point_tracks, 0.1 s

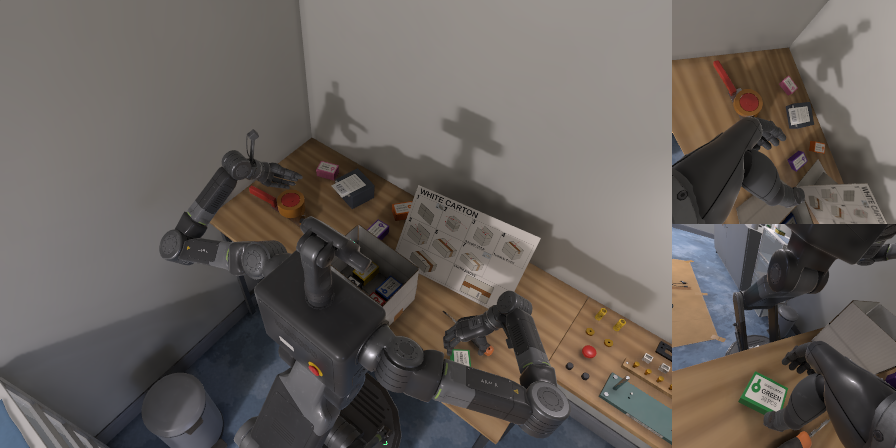R 384 378 1437, 2 76 65, -100 -3 7, 76, tips 15 1 124, 21 92 126, 3 92 125, -13 93 122, -27 92 108. L -130 -157 1585, 94 23 23, 21 12 -97, 76, tips 15 -1 124, 21 -92 125, 4 -92 125, -12 -93 122, -27 -94 107. Base. Camera 2273, -3 -62 -78
0: (470.6, 325.2, 1.359)
1: (480.4, 351.1, 1.434)
2: (447.7, 349.4, 1.440)
3: (0.015, 0.001, 0.124)
4: (0.021, 0.092, 0.126)
5: (0.003, 0.092, 0.125)
6: (-0.013, 0.093, 0.122)
7: (-0.027, 0.092, 0.108)
10: (259.5, 165.6, 1.557)
11: (297.3, 175.6, 1.538)
12: (293.5, 174.8, 1.631)
13: (0.015, -0.001, 0.124)
14: (0.021, -0.092, 0.125)
15: (0.004, -0.092, 0.125)
16: (-0.012, -0.093, 0.122)
17: (-0.027, -0.094, 0.107)
base: (0.000, 0.000, 0.000)

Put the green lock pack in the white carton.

0: (469.2, 328.3, 1.375)
1: (479.0, 353.8, 1.450)
2: (446.7, 352.1, 1.456)
5: (0.004, 0.092, 0.125)
7: (-0.027, 0.095, 0.107)
15: (0.004, -0.091, 0.125)
